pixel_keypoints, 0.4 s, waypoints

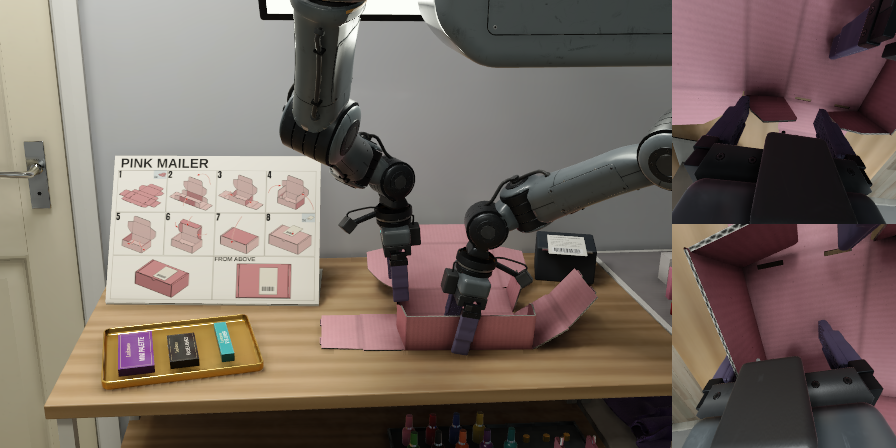R 213 194 1426, -20 92 33, -3 -34 94, 93. L 117 111 1512, 9 94 34, 2 34 -94, 94. Base. Camera 655, 0 -95 -32

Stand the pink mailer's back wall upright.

R635576503624691499613645503 L558493476565602475559568474 B500500500
